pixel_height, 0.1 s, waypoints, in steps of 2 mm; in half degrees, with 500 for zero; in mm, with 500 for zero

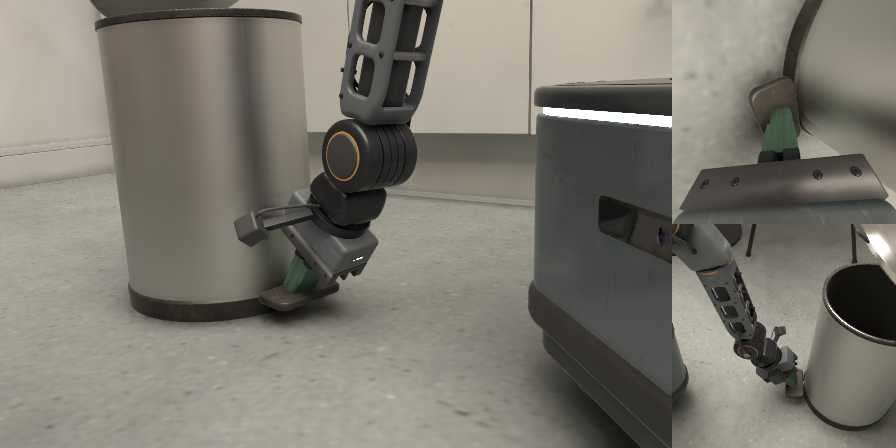R -50 216 687, -42 80 43, -57 -60 56, 0. Camera 259, -1 22 98, 100 5 0

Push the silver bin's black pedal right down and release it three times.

R304295012499500499501
